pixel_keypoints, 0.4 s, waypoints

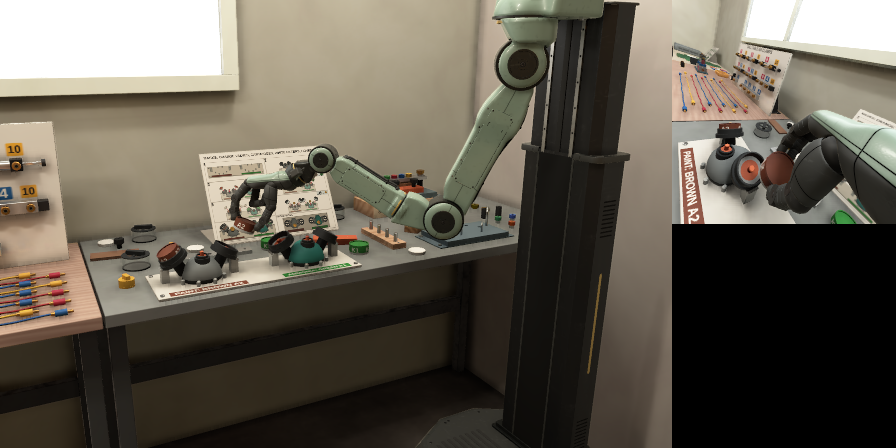R -235 -11 1622, -40 91 11, -85 -41 32, 50, tips 19 21 148, 31 90 150, 8 90 150, -13 52 67. Base. Camera 568, 0 -96 -27

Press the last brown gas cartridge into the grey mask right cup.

R418442489408511490391498488t501516497i499491499m500492498r500500500 B500500500
